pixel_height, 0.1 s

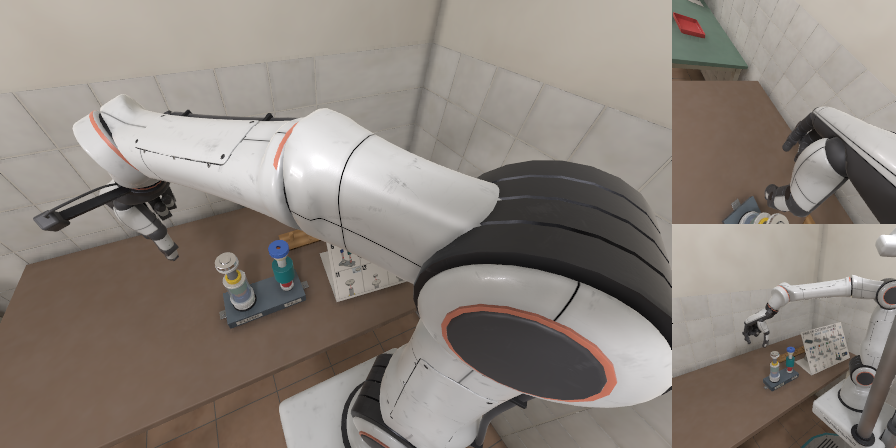R -362 422 363, 1 100 0, -80 1 60, 44, tips 22 21 176, 21 112 177, 9 62 105, -14 57 94, -30 56 85. Base. Camera 737, 0 71 70, 100 0 0

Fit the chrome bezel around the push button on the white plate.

R157242313500500501501t500499500i500500500m500500500r500500500l500500500
